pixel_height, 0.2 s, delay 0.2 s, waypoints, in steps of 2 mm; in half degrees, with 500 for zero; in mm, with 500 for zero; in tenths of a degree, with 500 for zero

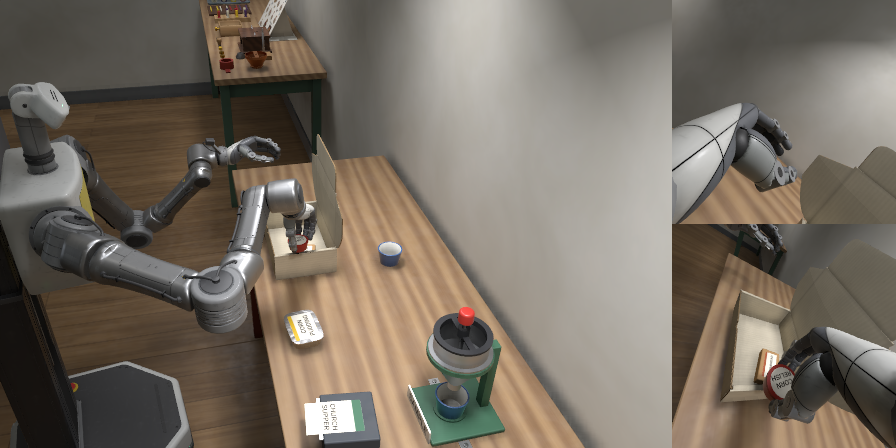R -94 905 1304, 0 100 0, 29 0 96, 49, tips 13 17 134, 25 82 136, 6 83 135, -11 77 131. L -191 832 1675, 91 16 -38, -40 23 -88, 25, tips 15 -30 134, 25 -71 135, 7 -72 136, -11 -72 131. Base. Camera 1832, 1 55 84, 100 -1 0

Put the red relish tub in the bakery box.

R284221467500473501485t500512499i499493499m500495499r500500500 L272154500500501501499t500500500i500500500m500500500r500500500 B500500500
